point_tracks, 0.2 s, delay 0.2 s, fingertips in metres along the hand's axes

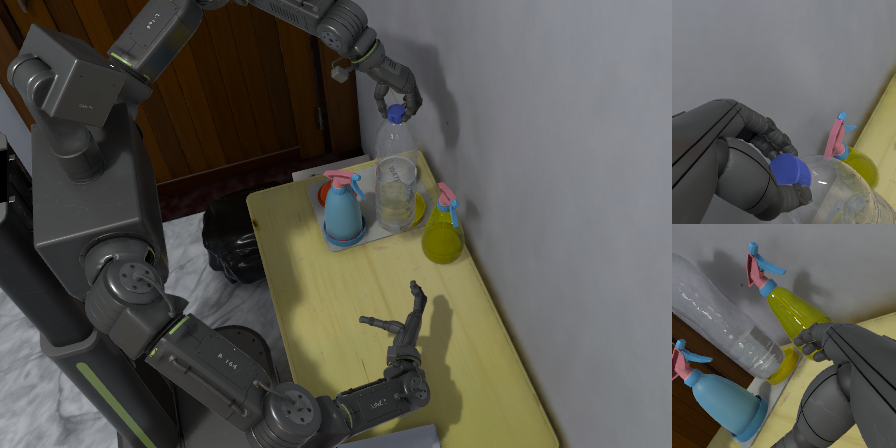R 101 151 1441, -59 -59 55, 80 -50 32, 81, tips 13 -25 94, 18 104 95, 4 104 96, -11 104 93, -24 99 77. L 114 -207 1362, 6 66 75, -98 -11 17, 25, tips 14 -19 105, 19 -55 105, 4 -58 105, -10 -49 101, -23 -52 92. Base. Camera 2083, -8 -58 -81
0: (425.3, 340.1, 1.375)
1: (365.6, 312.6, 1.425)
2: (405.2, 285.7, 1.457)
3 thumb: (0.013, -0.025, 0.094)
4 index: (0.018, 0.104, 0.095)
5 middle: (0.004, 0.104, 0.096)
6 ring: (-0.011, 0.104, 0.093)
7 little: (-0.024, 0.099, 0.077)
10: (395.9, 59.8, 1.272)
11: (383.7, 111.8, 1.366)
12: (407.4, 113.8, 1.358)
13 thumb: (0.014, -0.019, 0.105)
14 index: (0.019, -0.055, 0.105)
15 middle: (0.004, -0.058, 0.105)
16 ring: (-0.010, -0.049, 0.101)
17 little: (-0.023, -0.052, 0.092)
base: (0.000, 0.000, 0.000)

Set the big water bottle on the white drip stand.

0: (425.2, 340.1, 1.375)
1: (365.6, 312.5, 1.424)
2: (405.1, 285.7, 1.457)
6 ring: (-0.010, 0.104, 0.094)
7 little: (-0.024, 0.100, 0.076)
10: (397.2, 32.5, 1.310)
11: (389.3, 84.5, 1.404)
12: (405.0, 84.5, 1.401)
13 thumb: (0.014, -0.055, 0.089)
14 index: (0.017, -0.036, 0.098)
15 middle: (0.005, -0.045, 0.100)
16 ring: (-0.009, -0.044, 0.099)
